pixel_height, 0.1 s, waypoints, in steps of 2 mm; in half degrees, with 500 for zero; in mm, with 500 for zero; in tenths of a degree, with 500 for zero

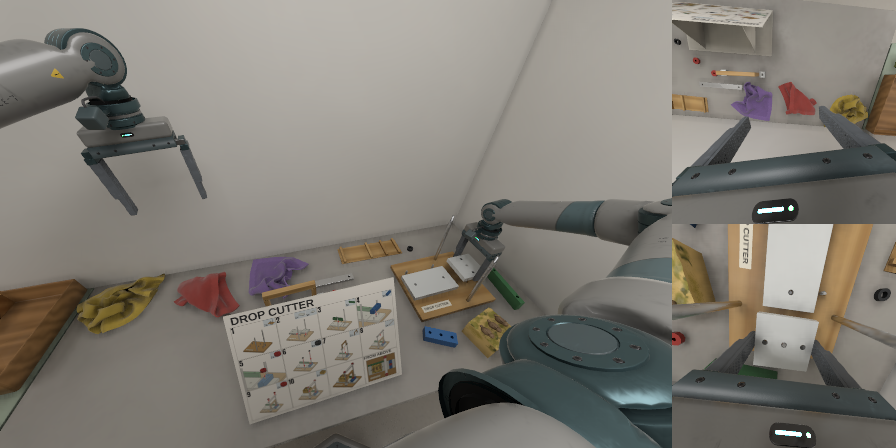R 497 672 548, 0 100 0, -26 0 97, 100. L -380 286 424, 0 100 0, -89 0 -46, 128. Base. Camera 1571, 0 64 76, 100 0 0

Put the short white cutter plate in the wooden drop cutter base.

R464268443500500500486 L168199643500500500500 B499500500
